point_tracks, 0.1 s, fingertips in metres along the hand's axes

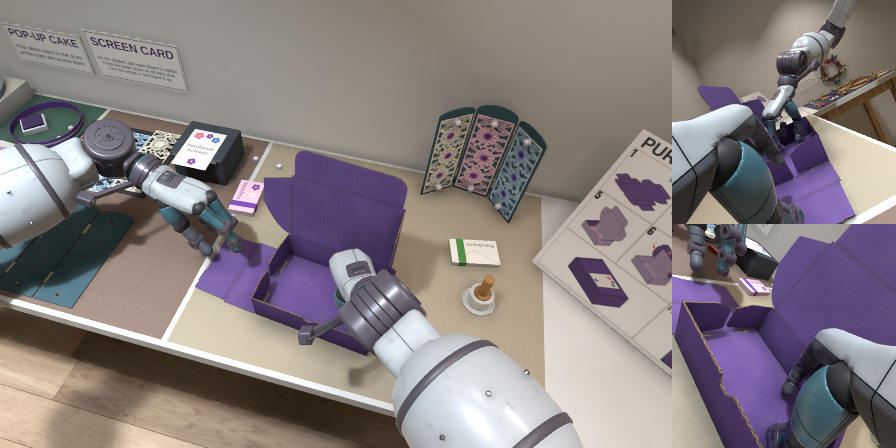R 24 136 819, 3 54 84, -16 -83 53, 25, tips 21 26 153, 22 89 155, 9 54 93. L -213 40 842, 42 77 48, -83 11 55, 35, tips 21 -20 154, 22 -96 155, 9 -55 93. Base. Camera 745, 3 -63 -77
0: (348.1, 269.3, 0.718)
1: (350.7, 311.5, 0.807)
2: (346.2, 288.4, 0.831)
3 thumb: (0.021, 0.026, 0.153)
4 index: (0.022, 0.089, 0.155)
5 middle: (0.009, 0.054, 0.093)
10: (179.7, 192.2, 0.784)
11: (208.0, 246.0, 0.857)
12: (228.7, 243.5, 0.827)
13 thumb: (0.021, -0.020, 0.154)
14 index: (0.022, -0.096, 0.155)
15 middle: (0.009, -0.055, 0.093)
base: (0.000, 0.000, 0.000)

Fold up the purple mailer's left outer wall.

0: (348.3, 274.9, 0.727)
1: (350.4, 315.2, 0.818)
2: (346.0, 291.5, 0.842)
3 thumb: (0.026, 0.026, 0.154)
4 index: (0.022, 0.089, 0.154)
10: (179.1, 193.1, 0.800)
11: (205.1, 246.4, 0.873)
12: (225.7, 244.4, 0.844)
13 thumb: (0.021, -0.020, 0.153)
15 middle: (0.009, -0.055, 0.092)
